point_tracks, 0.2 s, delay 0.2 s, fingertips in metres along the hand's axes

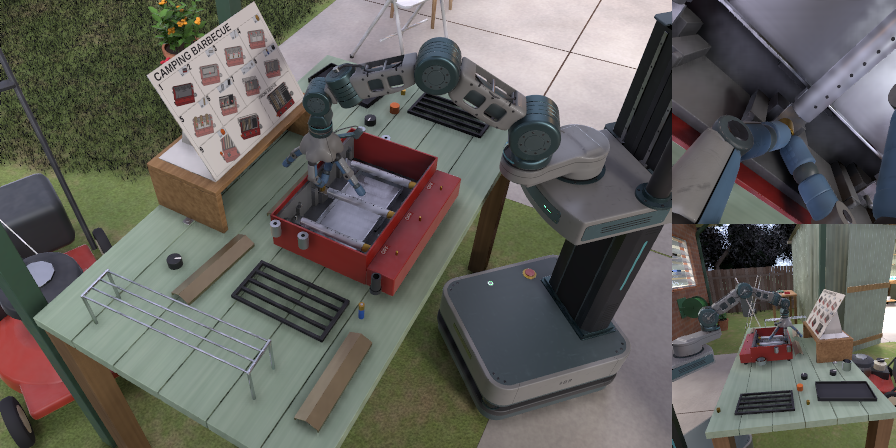R -35 -118 1606, 1 70 72, -51 62 -60, 0, tips 0 -6 158, 117 0 144, 0 9 157, -116 0 145. Base. Camera 1167, -1 -69 -72
0: (320.3, 143.0, 1.520)
1: (323.7, 176.5, 1.612)
2: (319.8, 180.8, 1.600)
3 thumb: (0.000, -0.006, 0.158)
4 index: (0.117, 0.000, 0.144)
5 middle: (0.000, 0.009, 0.157)
6 ring: (-0.116, 0.000, 0.145)
base: (0.000, 0.000, 0.000)

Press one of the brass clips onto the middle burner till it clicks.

0: (320.0, 138.2, 1.508)
1: (323.5, 172.3, 1.600)
2: (319.6, 176.6, 1.588)
3 thumb: (0.000, -0.001, 0.155)
4 index: (0.119, 0.000, 0.143)
5 middle: (0.000, 0.000, 0.153)
6 ring: (-0.117, 0.000, 0.144)
